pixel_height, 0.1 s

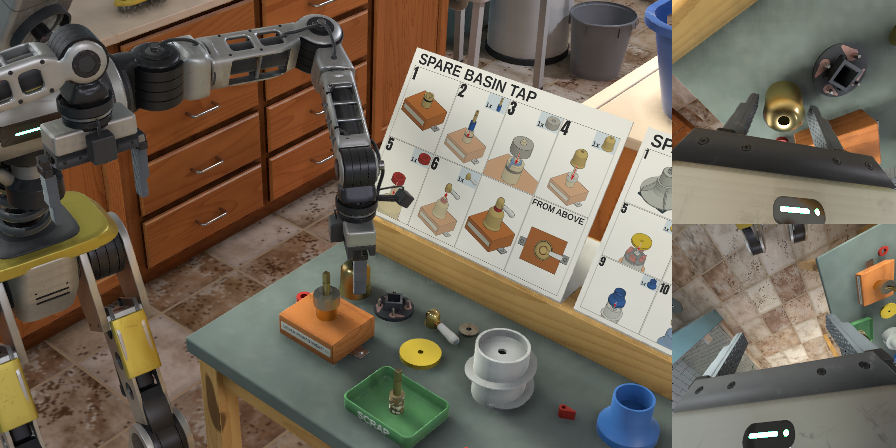R -313 711 1146, 0 100 0, 82 0 57, 110. L 33 1017 1402, 0 100 0, 13 0 -99, 68. Base. Camera 1052, 0 55 84, 100 0 0

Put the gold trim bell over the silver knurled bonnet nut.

R099199341 L355275029500500500500
